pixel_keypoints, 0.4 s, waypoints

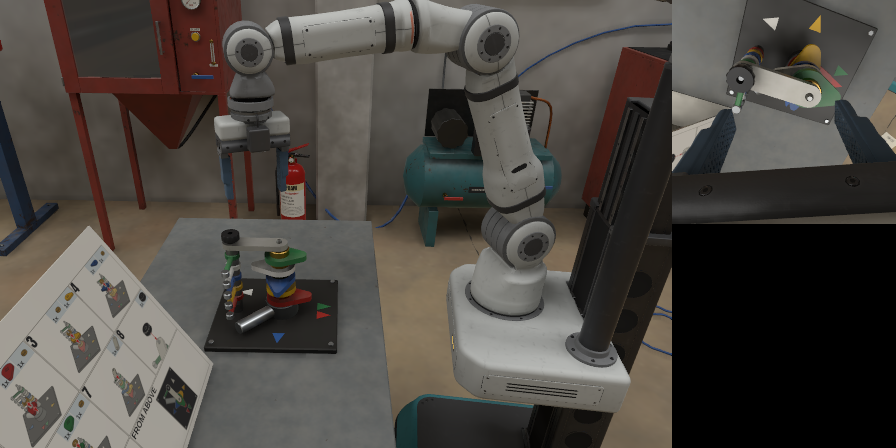R -135 -62 847, -2 88 47, 92 -17 35, 80. Camera 1434, 1 -88 -48

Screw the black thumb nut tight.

R422329496396441497454428497
